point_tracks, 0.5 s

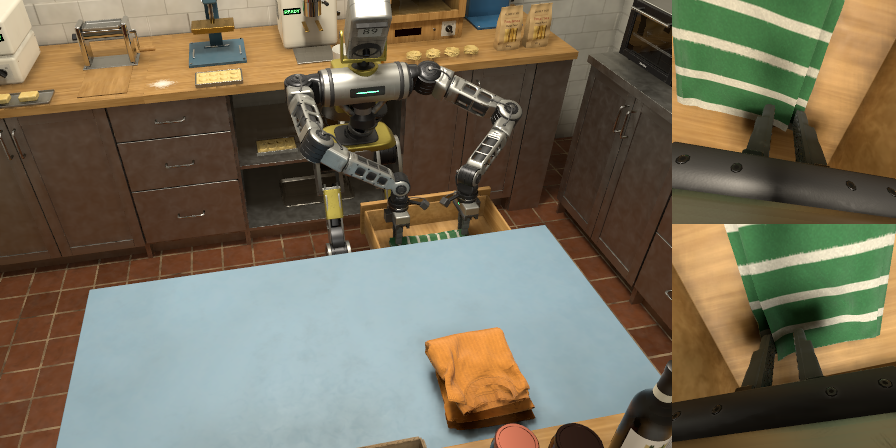R 204 45 1920, 3 81 58, 18 57 -80, 23. L 429 15 1949, 3 81 59, -19 -58 80, 22. Base. Camera 1932, -2 -79 -62
0: (397.5, 206.7, 1.850)
1: (394.6, 232.8, 1.937)
2: (398.1, 240.4, 1.903)
10: (465.4, 197.9, 1.878)
11: (459.5, 223.7, 1.965)
12: (464.0, 231.1, 1.932)
base: (0.000, 0.000, 0.000)

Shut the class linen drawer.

0: (397.4, 204.6, 1.847)
1: (394.2, 230.2, 1.937)
2: (398.3, 239.0, 1.897)
10: (465.6, 196.1, 1.873)
11: (459.2, 221.4, 1.964)
12: (464.6, 230.1, 1.924)
